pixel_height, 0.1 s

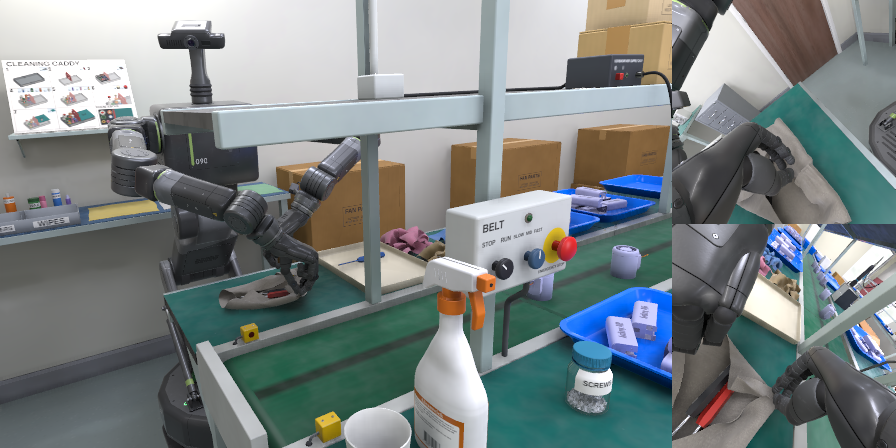R -95 415 963, 2 100 1, 95 -2 30, 0, tips 16 36 123, 23 47 124, 5 43 123, -10 43 56, -22 42 51. L -162 404 1107, -5 100 -3, 85 6 52, 2, tips 15 -39 124, 24 -55 126, 6 -55 125, -9 -41 66, -21 -39 59. Base. Camera 461, -1 27 96, 100 5 0

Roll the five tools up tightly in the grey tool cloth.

R300281058500500500500t501513495i498493497m500496497r500500500l501499501 L279261057500500500501t500500500i500500500m500500500r500500500l500500500 B500500500
